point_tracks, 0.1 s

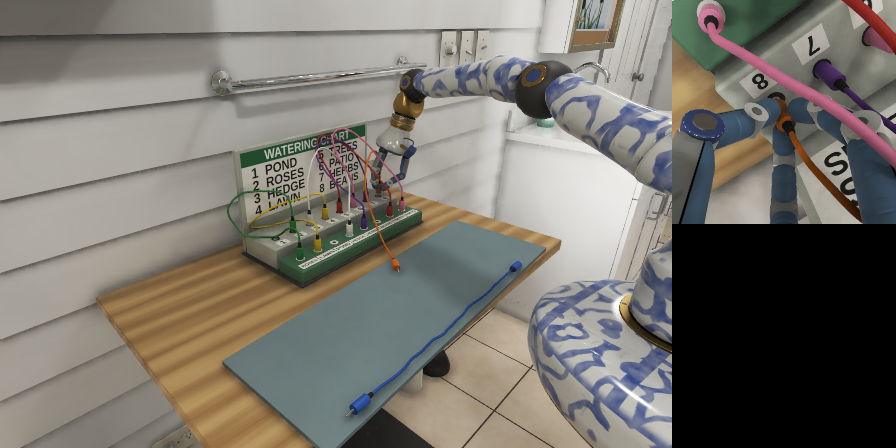R 112 -102 1078, -29 88 37, -93 -36 12, 9, tips 0 -12 146, 11 6 147, -11 7 147. Base. Camera 446, -1 -91 -42
0: (395.2, 138.0, 1.033)
1: (384.2, 184.9, 1.076)
2: (373.7, 181.0, 1.079)
3: (0.000, -0.012, 0.146)
4: (0.011, 0.006, 0.147)
5: (-0.011, 0.007, 0.147)
base: (0.000, 0.000, 0.000)

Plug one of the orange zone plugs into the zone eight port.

0: (395.0, 141.8, 1.037)
1: (385.0, 188.7, 1.079)
2: (372.6, 184.0, 1.083)
3: (0.000, 0.011, 0.131)
4: (-0.018, -0.011, 0.124)
5: (0.019, -0.010, 0.124)
